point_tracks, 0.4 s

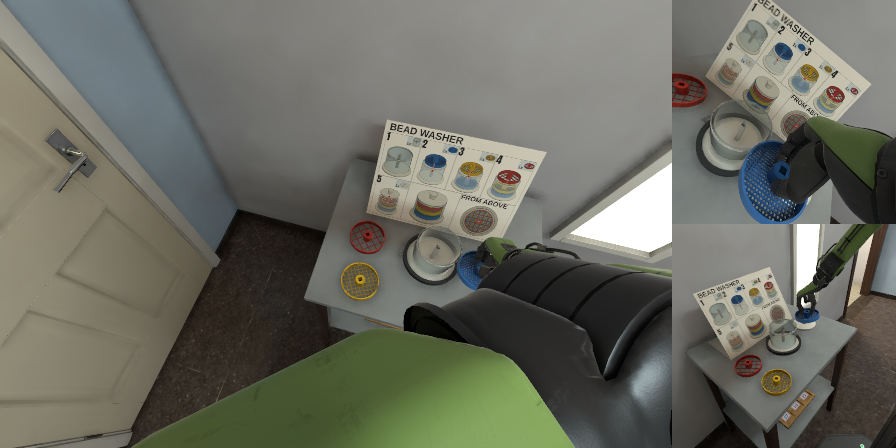R 367 108 784, -1 57 82, 19 -81 56, 20, tips 15 27 124, 24 62 125, 6 62 125, -10 43 56. Base. Camera 886, 0 -48 -88
0: (503.2, 241.5, 0.685)
1: (482.1, 273.6, 0.773)
2: (481.0, 259.3, 0.795)
3: (0.015, 0.027, 0.124)
4: (0.024, 0.062, 0.125)
5: (0.006, 0.062, 0.125)
6: (-0.010, 0.043, 0.056)
base: (0.000, 0.000, 0.000)

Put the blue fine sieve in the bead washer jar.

0: (497.3, 233.1, 0.682)
1: (475.3, 261.6, 0.777)
2: (475.9, 252.7, 0.790)
3: (0.017, 0.041, 0.121)
4: (0.023, 0.055, 0.123)
5: (0.006, 0.057, 0.123)
base: (0.000, 0.000, 0.001)
